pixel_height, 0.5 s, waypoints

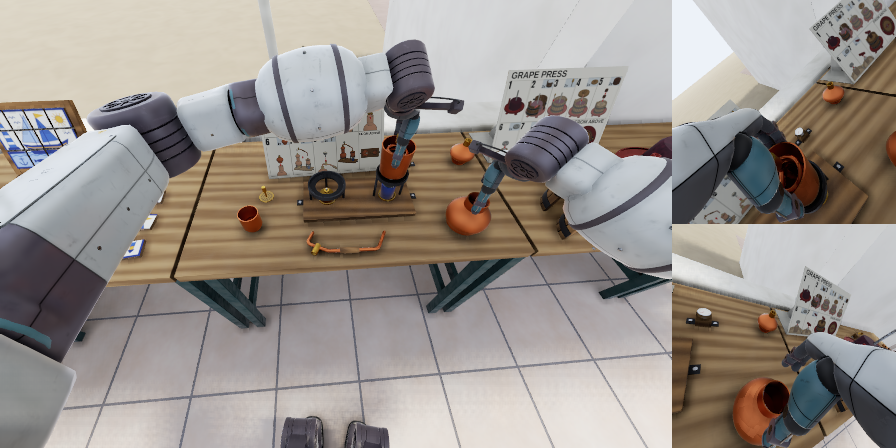R 401 484 446, -1 100 0, 58 0 81, 107, tips 21 -4 154, 33 122 156, 9 125 154. L 174 421 555, -1 100 -1, -27 -2 -96, 82, tips 21 -1 154, 34 -103 155, 9 -104 154. Base. Head 5 55. Camera 623, 0 82 58, 100 0 0

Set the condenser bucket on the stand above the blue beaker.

R478199110500500500477t500510500i500487498m500485500 L397151189500500500485t501479501i499513499m500512498 B500500500
